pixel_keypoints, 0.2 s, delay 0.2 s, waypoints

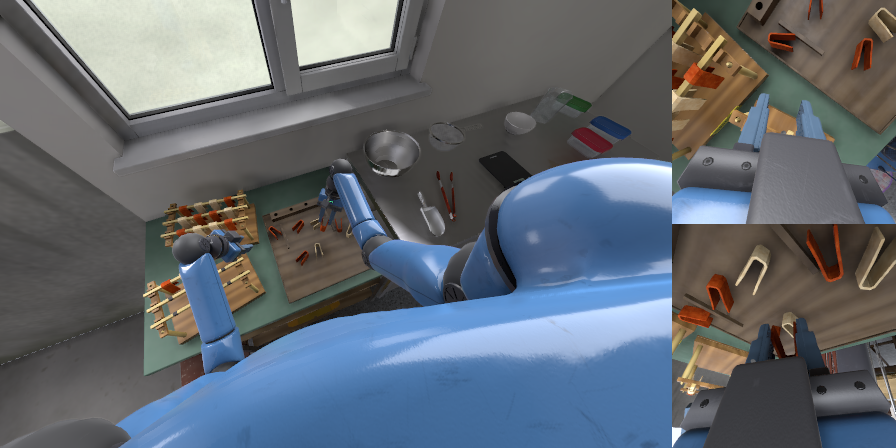R -41 -18 897, -26 73 63, 95 29 5, 29. L -312 68 757, 15 4 99, 75 64 -14, 35. Base. Camera 878, 0 -51 -86

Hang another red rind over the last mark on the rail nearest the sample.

R475457477461493458470499454 L410528514438520507426507505 B500500500
